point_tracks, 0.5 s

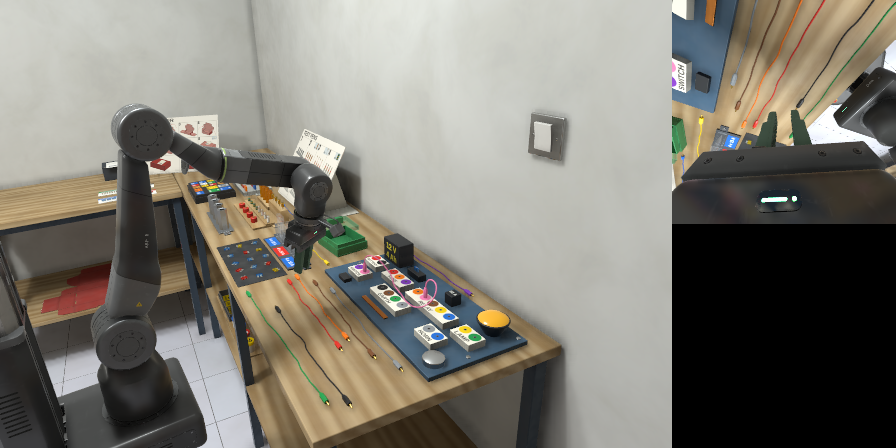R -85 103 1218, -14 86 49, -53 35 -77, 20. Base. Camera 1483, -6 -92 -38
0: (306.3, 223.0, 1.159)
1: (305.6, 261.2, 1.233)
2: (296.3, 267.9, 1.202)
base: (0.000, 0.000, 0.000)

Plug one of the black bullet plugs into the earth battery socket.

0: (294.8, 259.7, 1.111)
1: (292.1, 281.4, 1.215)
2: (277.6, 286.2, 1.196)
